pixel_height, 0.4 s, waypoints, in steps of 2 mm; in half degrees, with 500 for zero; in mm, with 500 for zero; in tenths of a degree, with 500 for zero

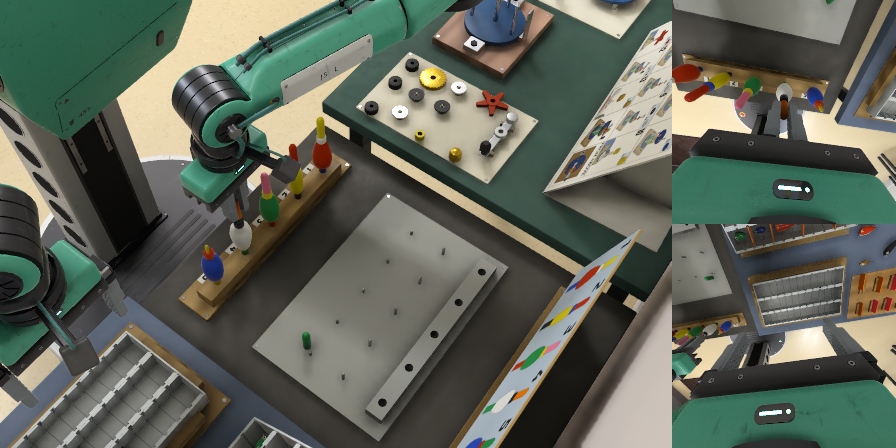R -274 733 311, 0 100 0, -61 0 -79, 110. L -148 894 581, 0 100 0, -61 0 -79, 11. Base. Camera 1797, -1 85 53, 100 2 0

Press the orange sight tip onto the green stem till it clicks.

R071348532500500500500 L237213442500500500489 B500500500
